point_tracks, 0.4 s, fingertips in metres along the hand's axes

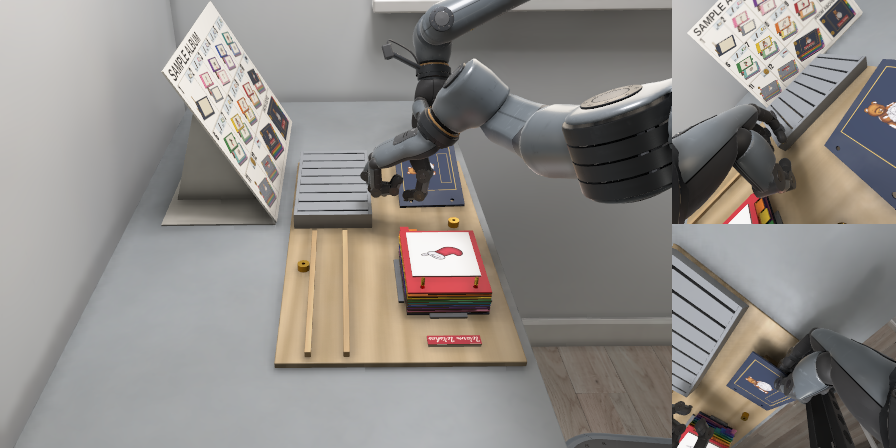R 166 -138 1215, -1 79 -61, 2 61 79, 0, tips 17 39 123, 24 53 125, 6 54 124, -14 43 56. L 94 -39 1059, 1 85 53, 98 11 -19, 12, tips 17 -27 108, 26 -66 109, 6 -44 75, -13 -40 67. Base. Camera 582, -1 -85 -53
0: (421.3, 102.7, 1.288)
1: (426.5, 143.7, 1.207)
2: (425.5, 151.3, 1.223)
3 thumb: (0.017, 0.039, 0.123)
4 index: (0.024, 0.053, 0.125)
5 middle: (0.006, 0.054, 0.124)
6 ring: (-0.014, 0.043, 0.056)
10: (396.7, 128.7, 0.996)
11: (403.7, 199.3, 1.056)
12: (383.9, 197.3, 1.062)
13 thumb: (0.017, -0.027, 0.108)
14 index: (0.026, -0.066, 0.109)
15 middle: (0.006, -0.044, 0.075)
16 ring: (-0.013, -0.040, 0.067)
base: (0.000, 0.000, 0.000)

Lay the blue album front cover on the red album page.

0: (420.6, 92.8, 1.243)
1: (426.6, 132.3, 1.158)
2: (425.5, 140.8, 1.173)
3 thumb: (0.019, 0.057, 0.116)
4 index: (0.023, 0.043, 0.121)
5 middle: (0.006, 0.046, 0.120)
6 ring: (-0.013, 0.043, 0.056)
10: (365.5, 140.5, 0.962)
11: (373.6, 214.0, 1.019)
12: (355.2, 208.9, 1.033)
14 index: (0.025, -0.066, 0.109)
